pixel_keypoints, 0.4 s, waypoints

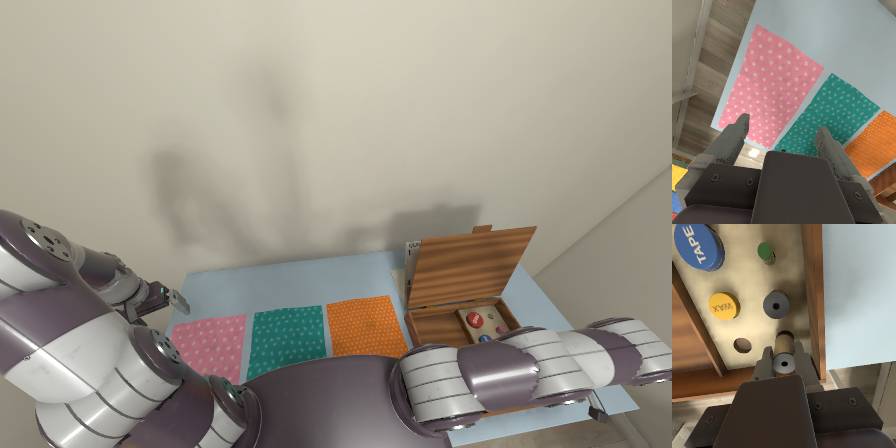R 648 498 706, -1 69 72, 99 -10 11, 28. L -452 246 588, 0 69 73, 89 -33 32, 94. Base. Camera 929, 0 -69 -72

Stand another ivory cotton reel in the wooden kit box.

R731721504697735504708732502 L299608500352623500303654500 B500500500
